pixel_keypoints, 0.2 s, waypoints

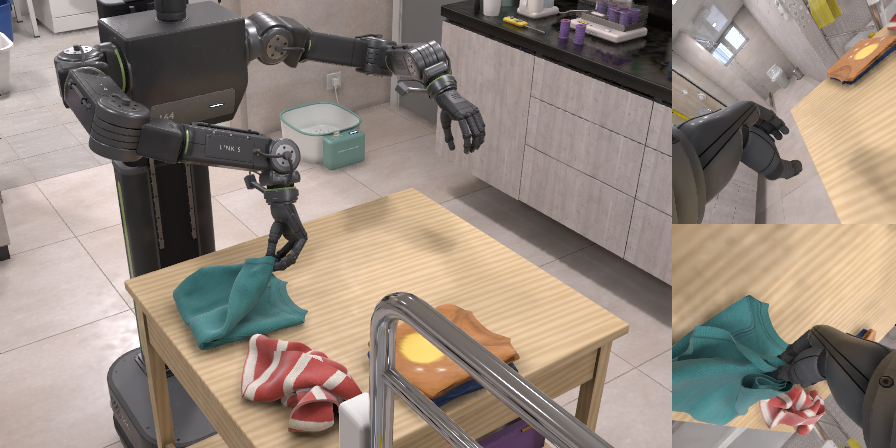R -120 75 1604, -42 86 -28, 72 51 47, 0, tips 13 35 105, 21 43 106, 4 44 106, -10 38 102, -23 40 91. L 258 -161 1782, 15 94 30, -52 -18 83, 40, tips 12 -13 104, 18 -66 105, 3 -66 105, -10 -66 102, -23 -68 92. Base. Camera 1776, -1 -87 -50

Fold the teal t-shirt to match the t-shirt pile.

R470490510436563507446574509t503526488i495485493m500492496r500500500l500500500 L616299500612381501632386498t500500500i500500500r500500500l500500500 B500500500
